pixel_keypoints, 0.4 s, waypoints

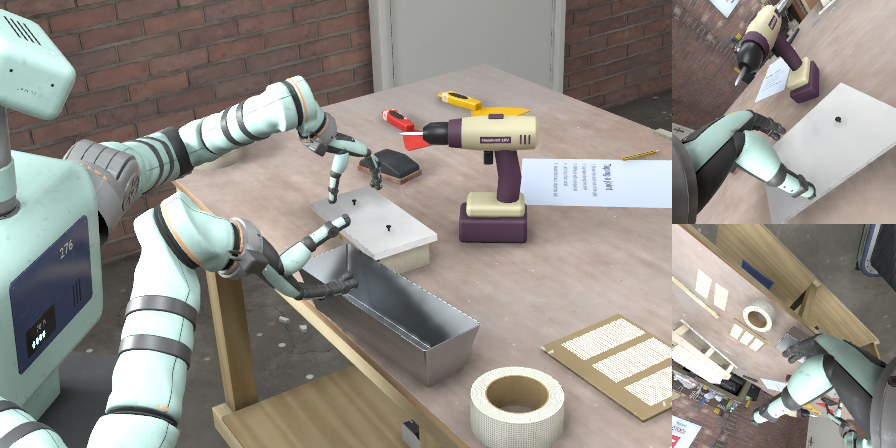R 9 33 1110, 89 -34 29, 9 76 64, 78, tips 13 -6 104, 18 85 105, 4 85 105. L 32 -58 1671, 8 89 45, -86 29 -43, 75, tips 13 4 105, 17 -84 106, 4 -83 106. Camera 823, -7 -89 -46

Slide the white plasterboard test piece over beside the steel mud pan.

R410600500504490499511591501i500500500m500499500 L491331572474434572517413569t500499500i500501500m500500500
